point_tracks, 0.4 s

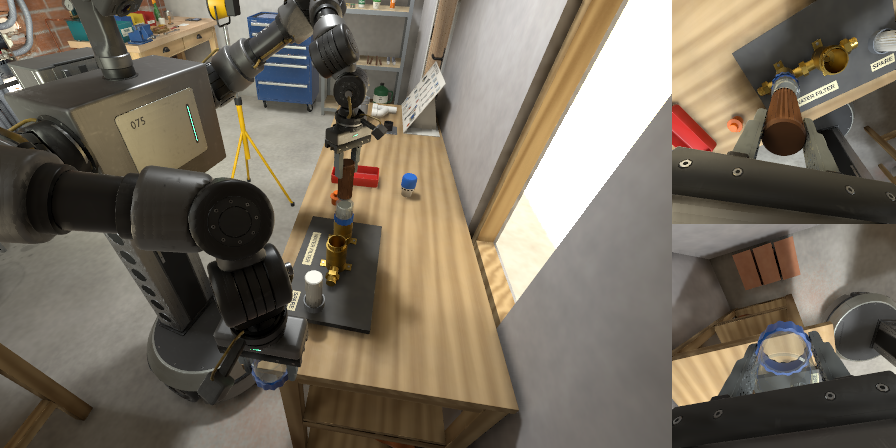R -100 220 464, -3 75 66, -99 -13 10, 58. L 28 -143 798, -3 75 66, -78 39 -49, 41. Base. Camera 692, 4 -75 -66
0: (260.1, 325.1, 0.385)
1: (294.8, 370.6, 0.460)
2: (246.1, 361.6, 0.468)
10: (348.2, 125.3, 0.719)
11: (336.5, 172.6, 0.784)
12: (354.1, 165.6, 0.813)
base: (0.000, 0.000, 0.000)

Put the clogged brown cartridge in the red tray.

0: (259.7, 325.3, 0.384)
1: (291.1, 370.1, 0.460)
2: (249.1, 362.4, 0.467)
10: (353.9, 106.0, 0.813)
11: (343.7, 149.3, 0.879)
12: (357.8, 144.3, 0.906)
